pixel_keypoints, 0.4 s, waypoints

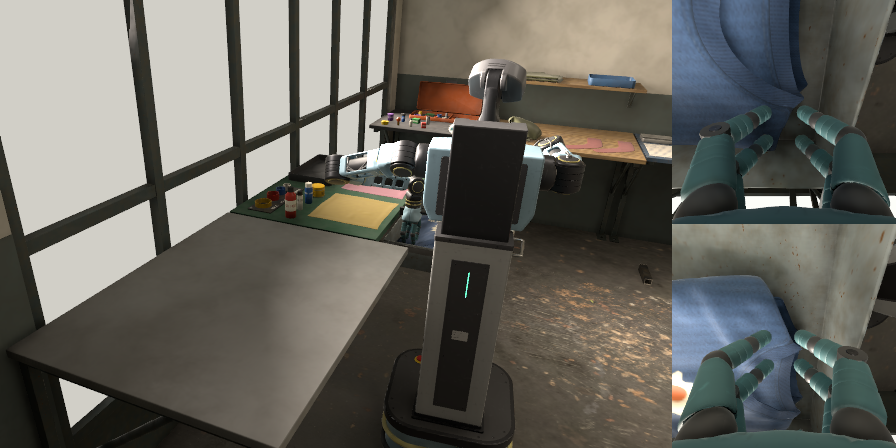R 468 86 1923, -2 92 40, -38 36 -85, 23, tips 19 -21 131, 19 19 130, -19 19 131, -19 -19 130. L 286 55 1985, -3 92 40, -38 36 -85, 26, tips 19 21 131, 19 -21 131, -19 -21 131, -19 21 131. Base. Camera 1512, 3 -91 -40

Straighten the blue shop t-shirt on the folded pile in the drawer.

R627492502624531504622540499t500499500i500503501m500502500r500498500 L575480501570527499574518504t500501500i500500500m500499500r500500500 B500500500
